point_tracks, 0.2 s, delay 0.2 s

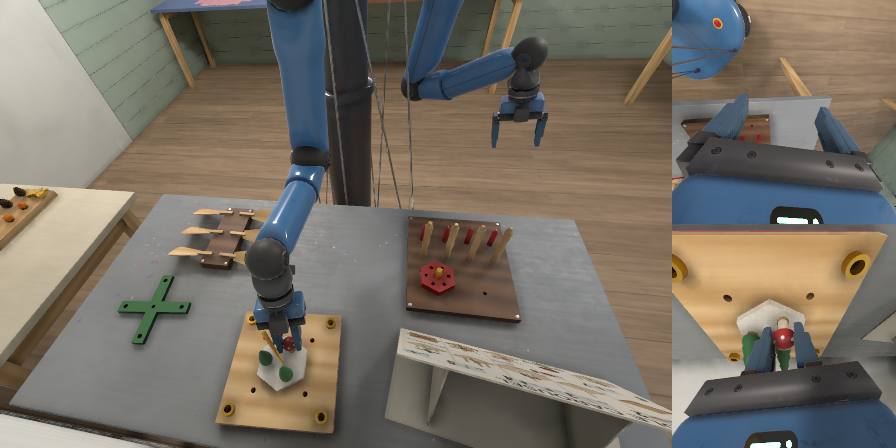R -101 257 672, 11 87 48, 99 -13 1, 29. L 501 -232 872, 22 73 65, 92 6 -38, 94. Base. Camera 721, -8 -65 -76
0: (277.4, 300.6, 0.614)
1: (277.1, 343.7, 0.671)
2: (299.6, 340.8, 0.672)
10: (521.1, 97.7, 0.794)
11: (538.0, 139.2, 0.850)
12: (491.4, 140.9, 0.894)
base: (0.000, 0.000, 0.000)

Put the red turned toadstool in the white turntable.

0: (277.4, 301.2, 0.614)
1: (273.8, 344.5, 0.672)
2: (303.1, 340.7, 0.672)
10: (521.2, 97.7, 0.794)
11: (538.1, 139.2, 0.850)
12: (491.5, 141.0, 0.893)
